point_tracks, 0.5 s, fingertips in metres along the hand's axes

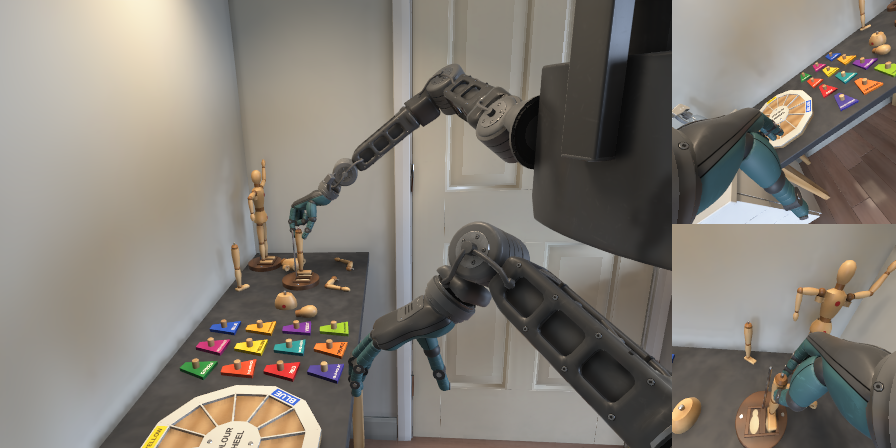R -105 29 1257, -17 99 -3, -88 -14 46, 7, tips 14 32 124, 16 63 125, 7 45 62, -10 43 56. L 91 219 610, 5 95 31, 99 0 -16, 96, tips 15 12 123, 21 -106 124, 4 -106 125, -13 -107 122. Camera 524, -5 -96 -28
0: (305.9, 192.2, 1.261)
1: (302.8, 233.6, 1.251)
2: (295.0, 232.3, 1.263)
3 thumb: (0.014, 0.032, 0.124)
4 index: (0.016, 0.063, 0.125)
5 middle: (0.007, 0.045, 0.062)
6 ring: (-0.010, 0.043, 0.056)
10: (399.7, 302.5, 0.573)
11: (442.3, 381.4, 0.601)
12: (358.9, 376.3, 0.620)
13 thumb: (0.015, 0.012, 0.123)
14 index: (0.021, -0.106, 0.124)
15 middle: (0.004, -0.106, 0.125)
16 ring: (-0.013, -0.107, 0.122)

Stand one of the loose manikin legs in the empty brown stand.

0: (305.6, 194.0, 1.264)
1: (301.5, 235.2, 1.254)
2: (295.8, 234.2, 1.264)
3 thumb: (0.016, 0.043, 0.121)
4 index: (0.017, 0.052, 0.122)
6 ring: (-0.010, 0.042, 0.056)
